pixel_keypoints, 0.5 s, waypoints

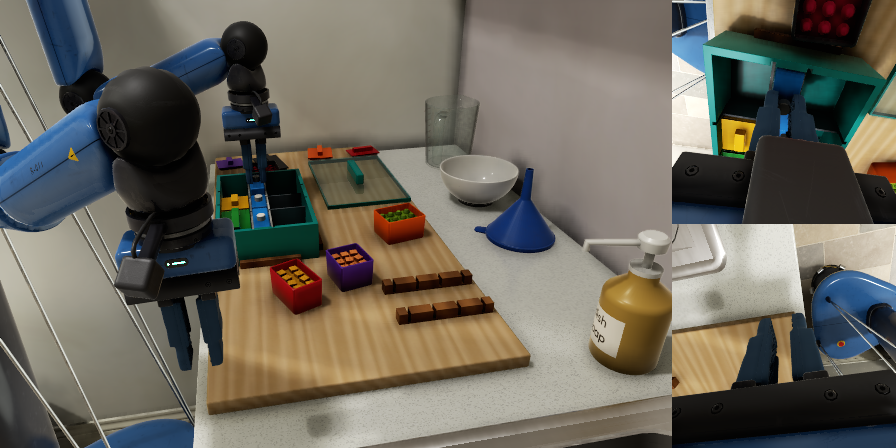R -129 119 509, 7 90 43, -98 14 -14, 17. L -145 -89 966, 2 89 45, 98 -10 16, 13. Base. Camera 445, -2 -89 -45

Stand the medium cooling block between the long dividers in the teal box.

R340517500 L415336505426432503415433506 B500500500
